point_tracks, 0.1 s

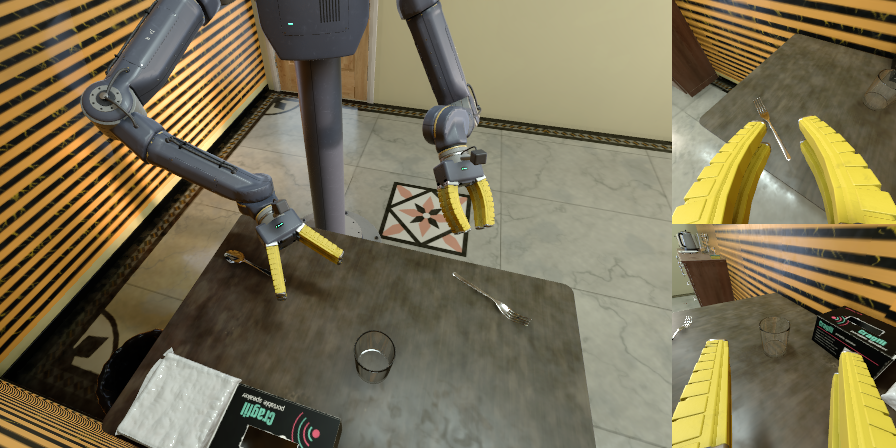R -45 111 688, 57 75 -32, -82 49 -31, 110. L 299 9 743, 21 97 -11, -96 19 -22, 36. Camera 742, -4 -65 -75
0: (281.4, 232.7, 0.726)
1: (338.6, 261.1, 0.708)
2: (284.8, 295.9, 0.668)
10: (458.1, 174.7, 0.756)
11: (460.9, 229.6, 0.736)
12: (483.2, 224.8, 0.749)

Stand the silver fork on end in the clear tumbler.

0: (302.9, 248.0, 0.733)
1: (358.7, 279.6, 0.716)
2: (305.1, 312.4, 0.676)
10: (458.8, 196.4, 0.765)
11: (465.9, 251.0, 0.758)
12: (485.7, 243.0, 0.772)
